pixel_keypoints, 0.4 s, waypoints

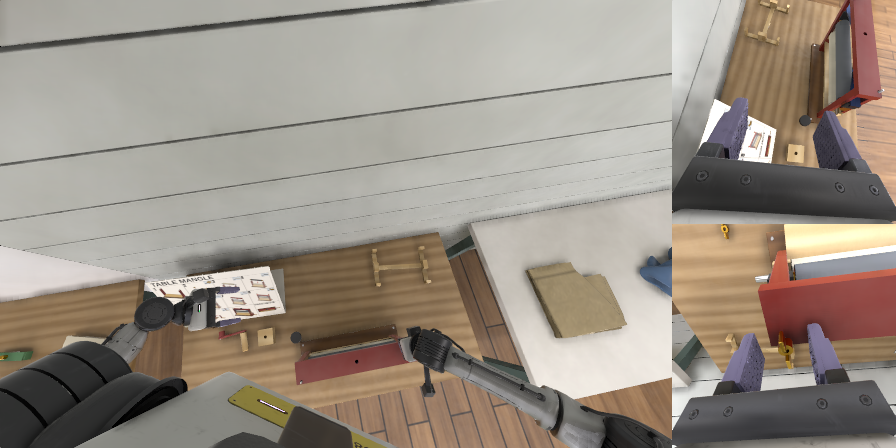R 227 360 727, 0 36 93, -97 22 -9, 48. L -279 222 656, 81 7 59, 17 92 -35, 70. Base. Camera 1102, 0 -36 -93

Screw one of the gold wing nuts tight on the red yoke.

R588665516 L346628501398645500397595500 B500500500
